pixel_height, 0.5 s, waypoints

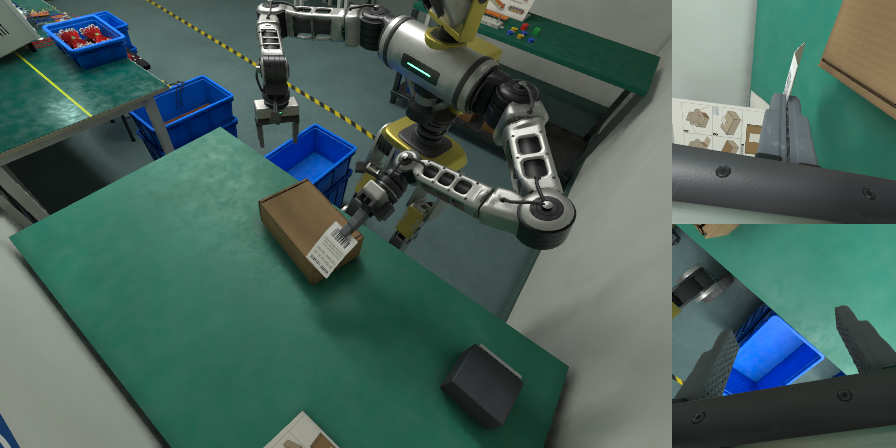R -112 605 754, -1 100 0, -95 -1 -31, 85. L 78 596 434, -65 50 -57, 37 87 33, 0. Base. Camera 787, 7 79 61, 100 -9 0

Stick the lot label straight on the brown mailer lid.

R278139183500500500500 L321196186500504500499 B500500500
